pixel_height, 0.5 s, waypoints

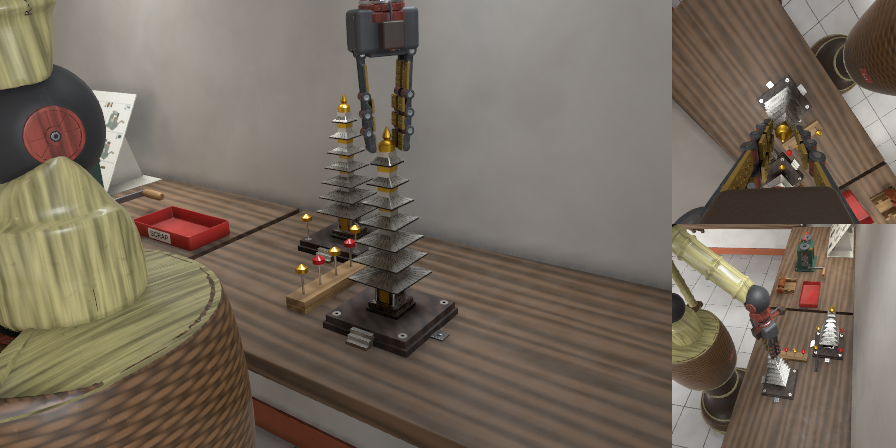R 62 206 901, 1 100 0, -96 1 -28, 33. Base. Camera 514, -2 35 94, 100 5 0

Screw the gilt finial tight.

R385135309499371500500 B500500500
